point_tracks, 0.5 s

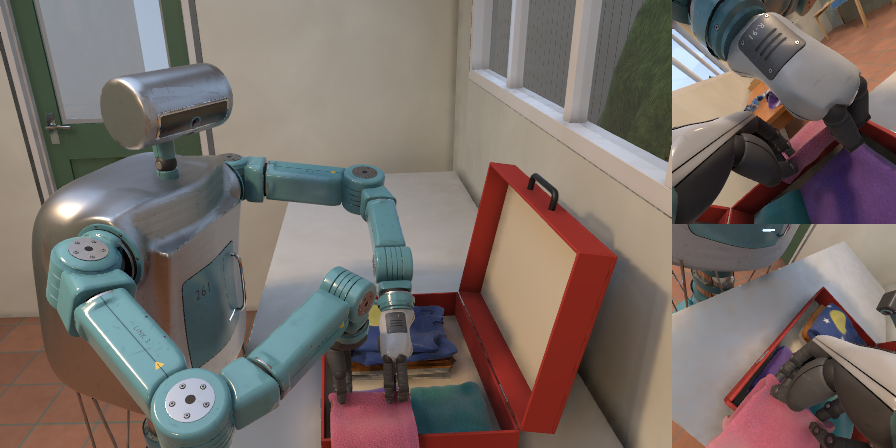R 11 293 951, 5 100 7, -1 -7 100, 2, tips 16 40 123, 20 58 125, 4 56 125. L 99 288 951, 5 97 22, -1 -22 98, 4, tips 17 -39 123, 23 -57 126, 4 -57 125. Base. Camera 749, -5 -92 -38
0: (337.8, 324.8, 0.942)
1: (341.3, 396.0, 0.940)
2: (341.1, 391.0, 0.962)
3: (0.016, 0.040, 0.123)
4: (0.020, 0.058, 0.125)
5: (0.004, 0.056, 0.125)
10: (390.8, 325.4, 0.925)
11: (392.1, 387.2, 0.962)
12: (393.7, 394.2, 0.939)
13: (0.017, -0.039, 0.123)
14: (0.023, -0.057, 0.126)
15: (0.004, -0.057, 0.125)
base: (0.000, 0.000, 0.000)

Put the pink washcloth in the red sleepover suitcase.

0: (337.3, 322.5, 0.994)
1: (340.7, 389.8, 0.992)
2: (340.5, 385.6, 1.013)
3: (0.018, 0.060, 0.114)
4: (0.020, 0.041, 0.118)
5: (0.004, 0.050, 0.122)
10: (388.6, 322.6, 0.976)
11: (389.9, 381.9, 1.012)
12: (391.1, 387.5, 0.992)
13: (0.018, -0.062, 0.113)
14: (0.020, -0.040, 0.119)
15: (0.004, -0.048, 0.121)
